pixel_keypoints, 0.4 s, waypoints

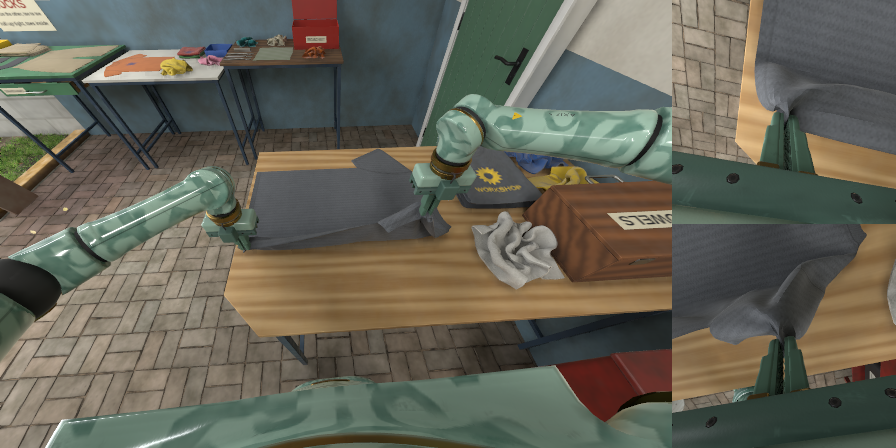R 217 -35 537, 0 61 79, 100 -4 3, 4. L -248 57 608, 0 62 79, 100 -5 4, 3. Base. Head -5 52. Camera 1402, 0 -61 -79

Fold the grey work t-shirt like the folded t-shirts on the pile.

R603421541582478534589478534 L395486528413528523407528524 B500500500
